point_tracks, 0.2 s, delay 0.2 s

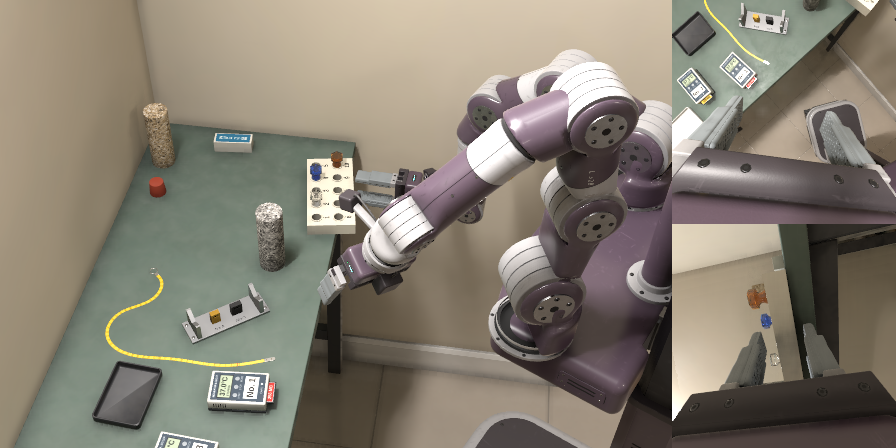R 54 -77 2011, -97 -16 17, 1 70 72, 46. L 30 89 1458, -29 40 87, 86 -28 42, 94. Base. Camera 1410, 0 -69 -72
0: (418.0, 195.2, 1.991)
1: (361.2, 174.3, 1.987)
2: (360.8, 197.4, 2.035)
10: (381.7, 252.6, 1.354)
11: (386.8, 270.9, 1.482)
12: (321.9, 293.8, 1.434)
base: (0.000, 0.000, 0.000)

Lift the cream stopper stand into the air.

0: (409.3, 193.1, 1.994)
1: (352.5, 172.4, 1.990)
2: (352.4, 195.5, 2.038)
10: (381.6, 252.8, 1.354)
11: (386.7, 270.9, 1.482)
12: (321.8, 293.9, 1.434)
